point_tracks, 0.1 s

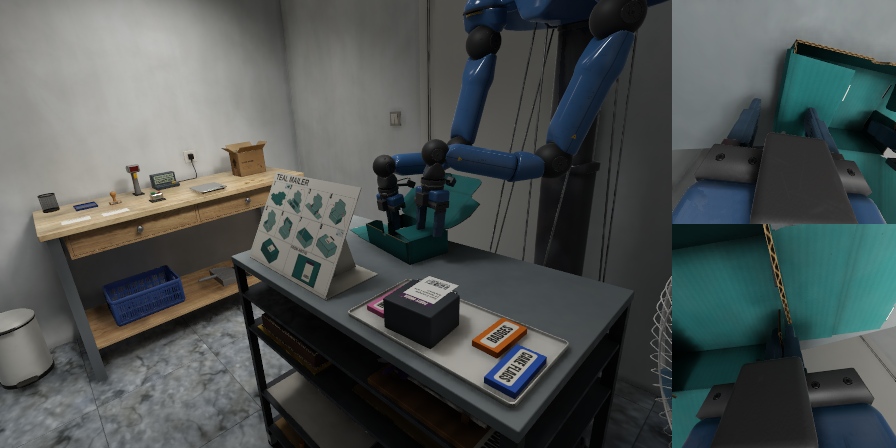R 209 8 1338, 23 89 40, -50 -24 83, 7. L 276 14 1123, 0 95 32, -47 -28 84, 63. Base. Camera 500, -9 -94 -33
0: (388.4, 193.9, 1.290)
1: (396.6, 226.1, 1.327)
2: (391.9, 224.2, 1.349)
10: (431.3, 188.3, 1.085)
11: (418.9, 223.8, 1.158)
12: (437.9, 232.0, 1.088)
base: (0.000, 0.000, 0.000)

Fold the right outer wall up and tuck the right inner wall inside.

0: (388.5, 194.6, 1.291)
1: (396.0, 226.6, 1.330)
2: (392.4, 225.2, 1.346)
10: (423.8, 195.4, 1.089)
11: (418.8, 229.6, 1.166)
12: (436.6, 236.8, 1.100)
